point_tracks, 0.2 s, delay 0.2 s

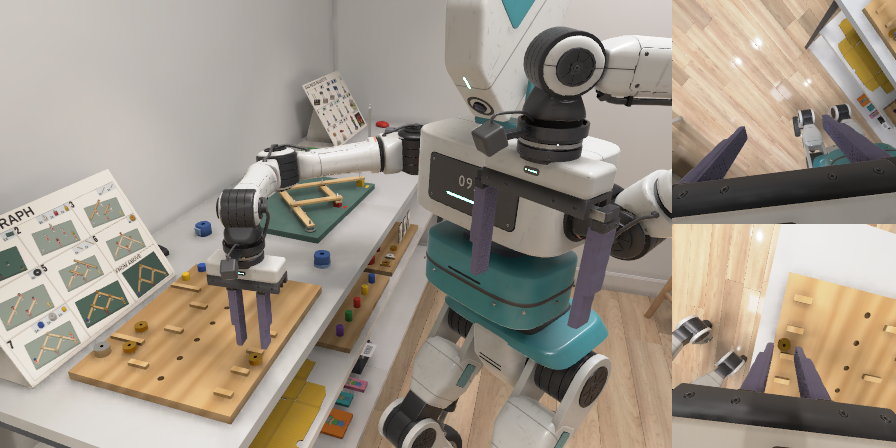R -150 208 937, 1 90 43, -97 -10 23, 35. L 226 75 614, 2 90 43, -57 -34 75, 128. Base. Camera 1442, -2 -90 -43
0: (246.8, 280.9, 0.886)
1: (266.8, 339.7, 0.931)
2: (238.5, 335.1, 0.944)
10: (540.0, 192.6, 0.563)
11: (476.2, 261.4, 0.669)
12: (582.1, 315.8, 0.559)
base: (0.000, 0.000, 0.000)

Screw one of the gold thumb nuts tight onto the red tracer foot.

0: (247.4, 290.6, 0.895)
1: (266.5, 349.2, 0.938)
2: (239.7, 342.8, 0.955)
